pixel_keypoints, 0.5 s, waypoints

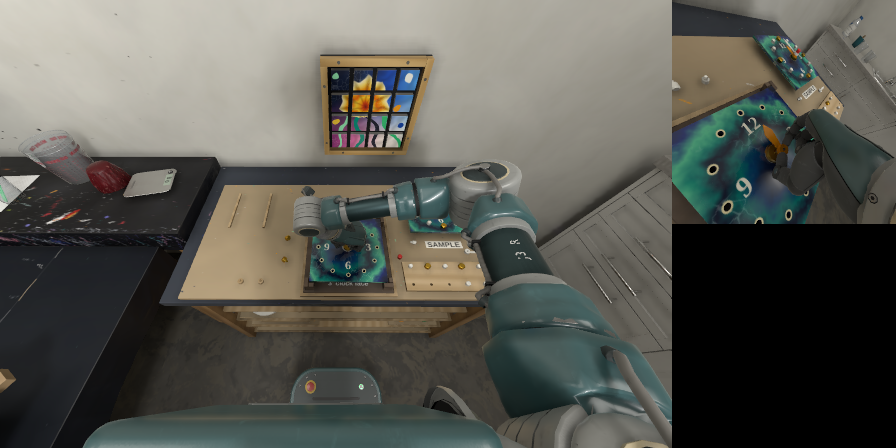R 37 62 668, 0 59 81, 95 -25 19, 4, tips 18 33 106, 19 59 108, 7 45 63, -10 43 56, -22 42 51. Base. Head 0 54. Camera 1455, 0 -59 -81

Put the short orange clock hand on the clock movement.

R514497517509533516513532514t499506497i501491495m500500500r500499501l501500500 B500500500
